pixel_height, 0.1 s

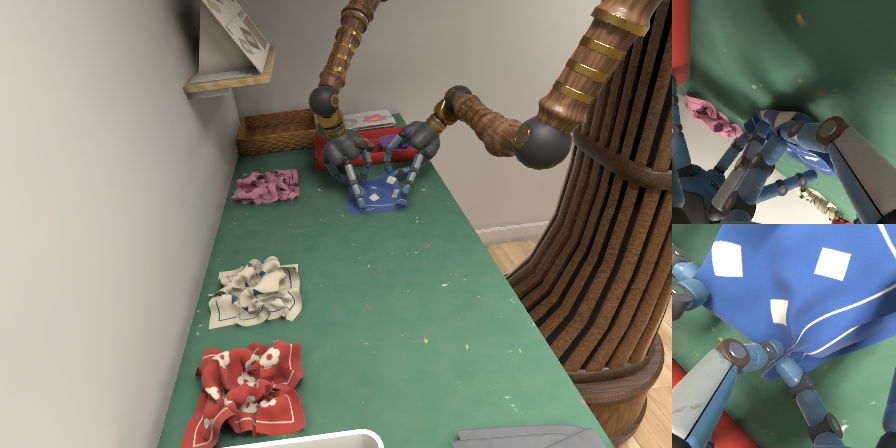R 0 624 1246, 25 96 13, -96 26 -6, 0, tips 0 -15 181, 146 0 157, 0 3 171, -144 -1 158. L 108 605 1257, -71 71 -3, 70 71 9, 0, tips 0 8 177, 146 0 157, 0 -9 172, -146 0 157. Base. Camera 644, -5 52 85, 99 10 0

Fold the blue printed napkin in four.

R355179019499500500500t500511494m500491494r499500499 L390169039500500500501t500493496i500500500m501508495r500500500 B500500500
